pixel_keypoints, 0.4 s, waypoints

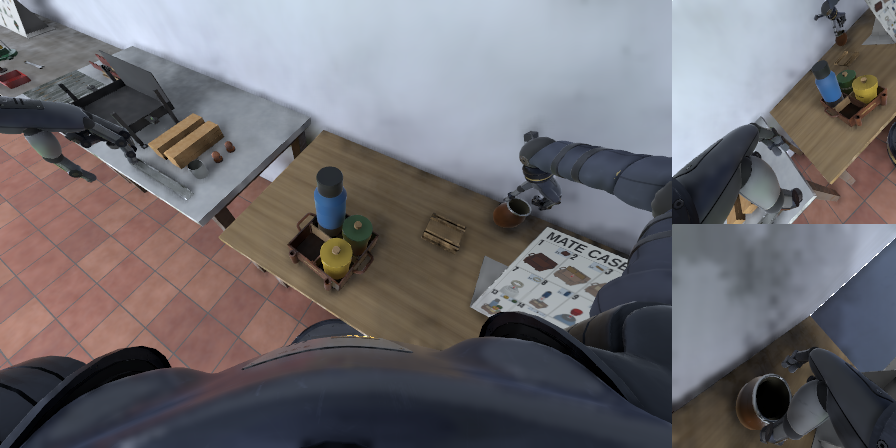R 608 -70 721, 0 50 86, 97 21 -12, 88, tips 15 -5 124, 24 98 125, 7 98 125, -10 40 66, -21 39 59. L -422 -110 416, 1 50 87, -71 61 -35, 56, tips 15 -11 125, 24 -82 125, 6 -82 125, -10 -40 66, -21 -40 59. Base. Head -5 60. Camera 706, 0 -50 -87

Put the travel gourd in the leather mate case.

R709438540662468535699479534t500500500i500500500m500500500r500500500l500500500 L198317501250428499296394503t501500500i500500500m500500500l500500500 B500500500
